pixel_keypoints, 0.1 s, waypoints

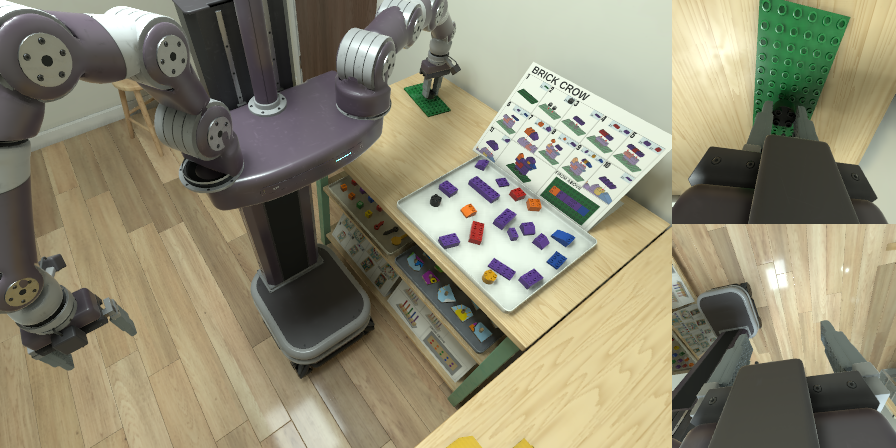R -407 204 642, 2 60 80, -83 45 -32, 94. L 349 -487 1382, 1 60 80, 93 -30 21, 30. Base. Camera 866, -2 -60 -80

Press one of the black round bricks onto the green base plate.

R221633500297649500228704500 L599257502595302500590303505 B500500499
